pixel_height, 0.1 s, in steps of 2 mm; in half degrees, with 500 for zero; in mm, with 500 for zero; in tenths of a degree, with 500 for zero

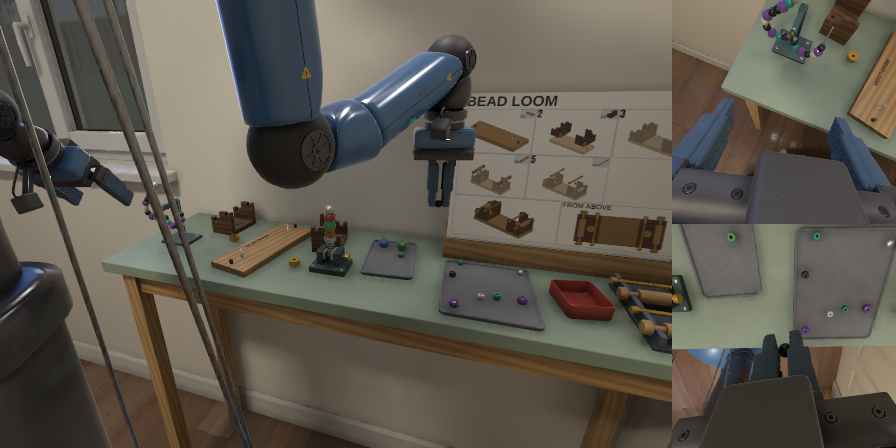R 179 199 608, 1 100 -1, 99 -1 -16, 12. L -447 189 637, 7 73 68, 99 0 -11, 94. Base. Camera 1197, -1 37 93, 100 2 0

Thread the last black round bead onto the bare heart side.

R412192499501500501488 L099195504 B500500500
